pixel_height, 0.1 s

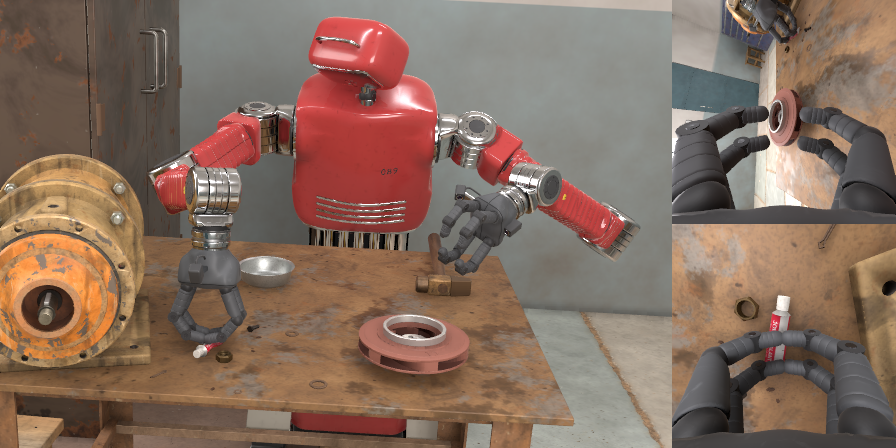R -174 554 1195, -1 99 -17, -100 0 9, 0, tips 18 -7 131, 18 5 130, -18 6 131, -18 -6 131. L 207 429 1318, -71 37 -60, 6 88 48, 30, tips 18 23 130, 18 -23 130, -18 -23 130, -18 23 130. Camera 561, 1 28 96, 100 -5 0

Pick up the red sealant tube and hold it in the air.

R205342005500500500500t500517486i500475480m500475478r500526479 L447250132500500500499i500501500m500501500r500500500
